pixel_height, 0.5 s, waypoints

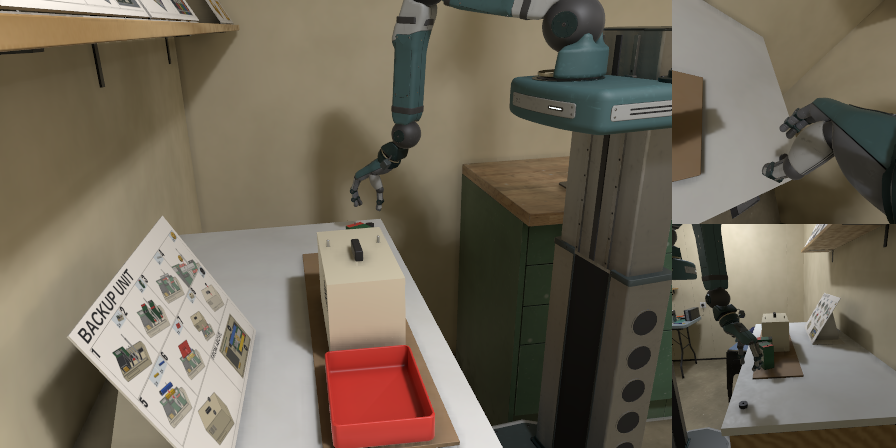R 67 479 1451, -1 100 1, -78 -1 62, 56, tips 15 13 125, 21 85 126, 4 83 125. Camera 587, -2 35 94, 100 5 0

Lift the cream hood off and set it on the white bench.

R364205143495481503476t500510500i500485500m500487500
